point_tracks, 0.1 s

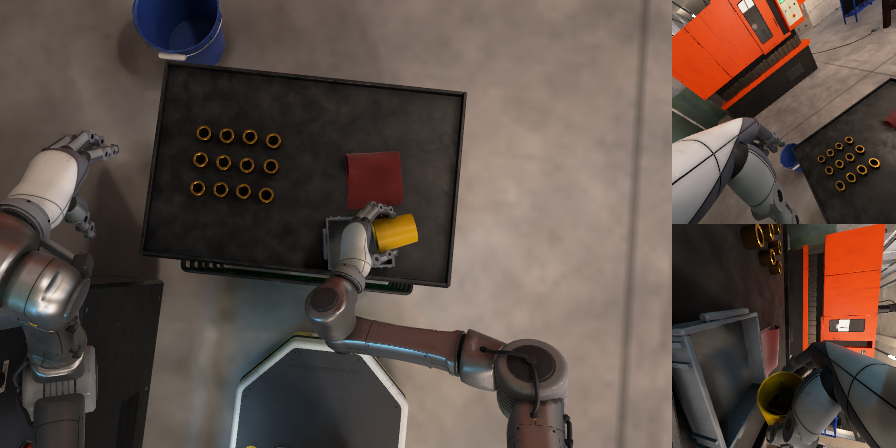R 102 17 1049, 73 -16 67, -24 -97 3, 54, tips 12 12 134, 26 80 135, 6 84 135, -11 80 131. L -338 -48 741, -1 9 100, -11 99 -9, 104, tips 9 10 133, 25 -112 135, 6 -113 135, -11 -113 131. Camera 1869, 1 -8 -100
0: (342.8, 242.4, 0.969)
1: (389.7, 249.3, 1.048)
2: (380.8, 213.8, 1.050)
3: (0.012, 0.012, 0.134)
4: (0.026, 0.080, 0.135)
5: (0.006, 0.084, 0.135)
6: (-0.011, 0.080, 0.131)
10: (53.7, 174.1, 0.621)
11: (92.2, 232.2, 0.736)
12: (104.8, 147.1, 0.746)
13: (0.009, 0.010, 0.133)
14: (0.025, -0.112, 0.135)
15: (0.006, -0.113, 0.135)
16: (-0.011, -0.113, 0.131)

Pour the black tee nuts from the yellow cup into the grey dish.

0: (338.2, 243.9, 0.975)
1: (387.5, 246.1, 1.047)
2: (380.3, 217.8, 1.049)
3: (0.014, 0.060, 0.120)
4: (0.023, 0.054, 0.128)
5: (0.007, 0.069, 0.132)
6: (-0.011, 0.073, 0.130)
10: (53.9, 174.3, 0.621)
11: (92.4, 232.2, 0.736)
12: (105.0, 147.1, 0.746)
